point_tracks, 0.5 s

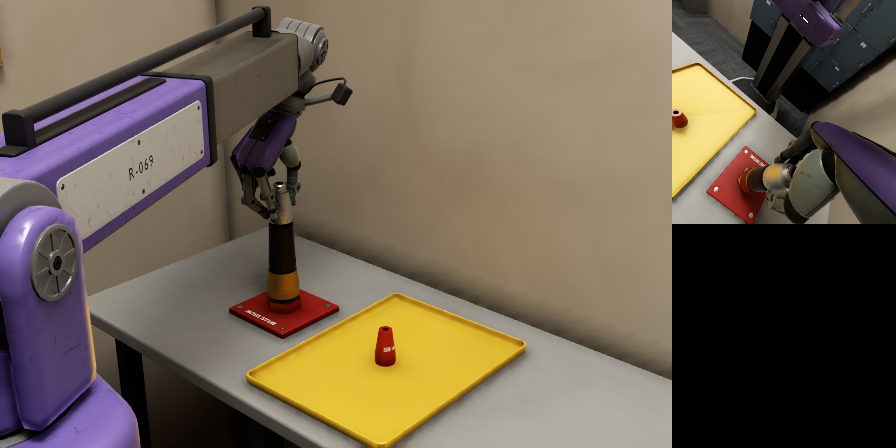R -83 -26 1377, 16 83 53, -66 49 -57, 27, tips 15 24 122, 24 65 123, 6 66 123, -8 30 75, -17 31 66. Base. Camera 1483, -1 -92 -39
0: (260.7, 131.3, 1.313)
1: (288.8, 197.2, 1.390)
2: (266.2, 212.6, 1.364)
3: (0.015, 0.024, 0.122)
4: (0.024, 0.065, 0.123)
5: (0.006, 0.066, 0.123)
6: (-0.008, 0.030, 0.075)
7: (-0.017, 0.031, 0.066)
base: (0.000, 0.000, 0.000)

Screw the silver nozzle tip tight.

0: (255.4, 125.5, 1.341)
1: (286.6, 203.1, 1.374)
2: (266.7, 205.7, 1.385)
3: (0.016, 0.042, 0.117)
4: (0.022, 0.053, 0.120)
5: (0.005, 0.056, 0.119)
6: (-0.008, 0.028, 0.068)
7: (-0.016, 0.030, 0.059)
